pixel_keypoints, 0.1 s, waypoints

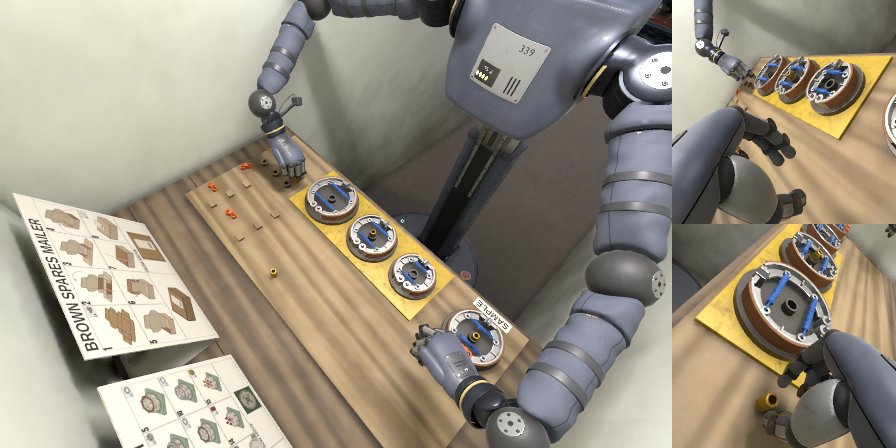R -124 -155 995, -4 55 83, 66 64 -39, 15, tips 15 26 125, 16 68 125, 6 43 74, -10 41 66, -21 39 60. L 180 253 627, -20 39 90, 24 91 -34, 31, tips 15 -24 124, 24 -70 125, 7 -70 126, -10 -40 66, -22 -39 60. Base. Camera 800, 3 -55 -83

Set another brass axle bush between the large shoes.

R457383511456423508462430512t500500500i500500500m500500499r500500499l500500500 L626690501595711502587675499t500500500i500501500m500500500r500500499l500500500 B500500500
